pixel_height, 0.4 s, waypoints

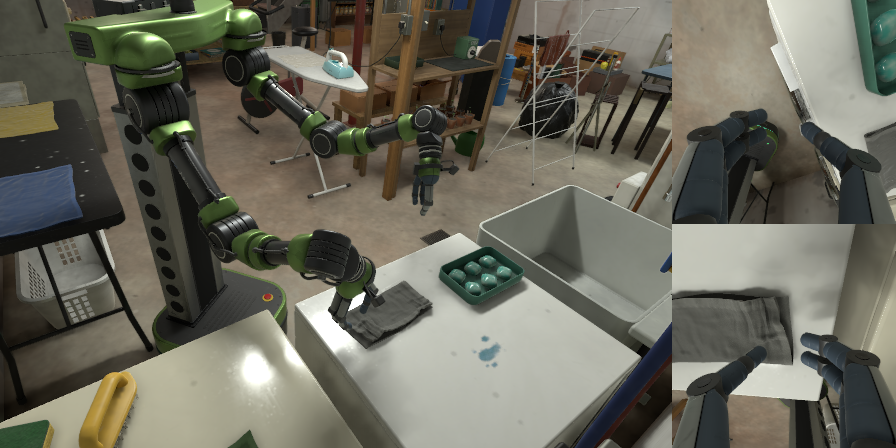R 73 681 617, 5 100 5, -76 7 -64, 37, tips 0 -28 145, 12 26 147, -12 26 147. L 276 617 983, 0 100 0, 5 0 -100, 37, tips 0 28 145, 12 -26 146, -12 -26 146. Camera 744, 3 58 82, 100 -5 0

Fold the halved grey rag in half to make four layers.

R353326019500507500501t500501500i500500500m500500500 L420204127500500500501t500500500i500500500m500500500
